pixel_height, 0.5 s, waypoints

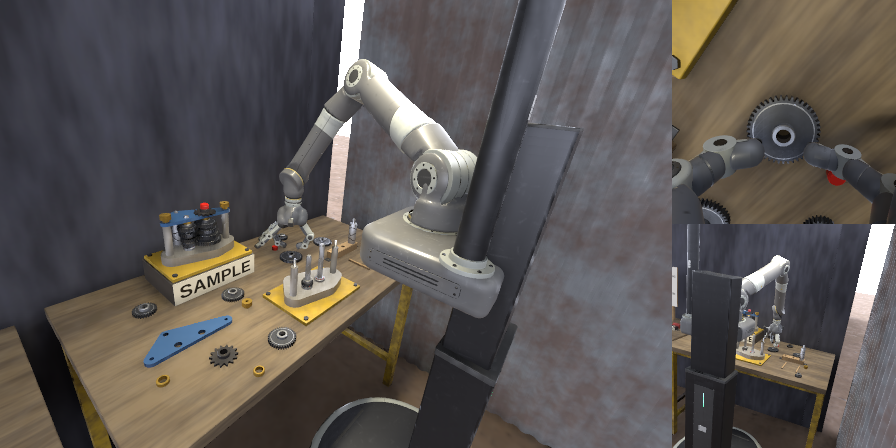R -124 539 1058, 0 100 -1, -100 0 0, 35, tips 0 -30 158, 30 123 158, 0 28 160, -30 124 157. Base. Camera 589, 3 37 93, 100 -9 0

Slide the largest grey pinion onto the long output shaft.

R290248039501499501499t500500500i500501499m500499500r500500500 B500500500
